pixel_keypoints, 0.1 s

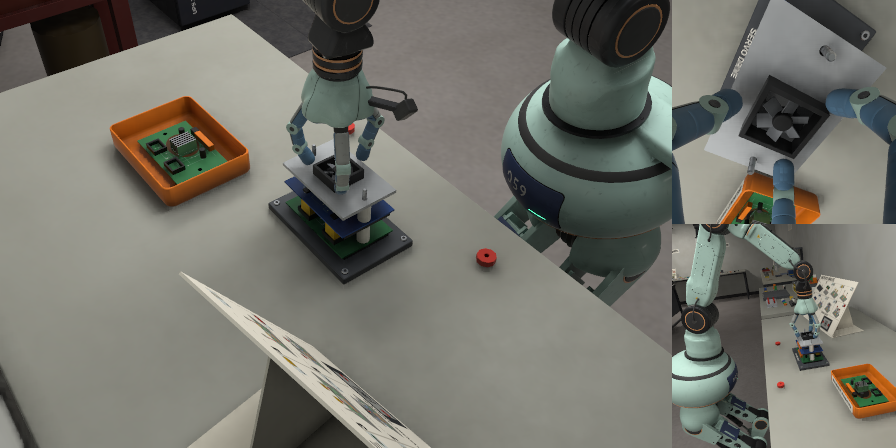R 2 -81 952, 0 71 71, -81 42 -42, 68, tips 0 -42 146, 36 21 146, -37 21 147. Base. Camera 732, 0 -71 -70

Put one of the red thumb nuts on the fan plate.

R501287492525383492475418493t500501499i500500501m500500500
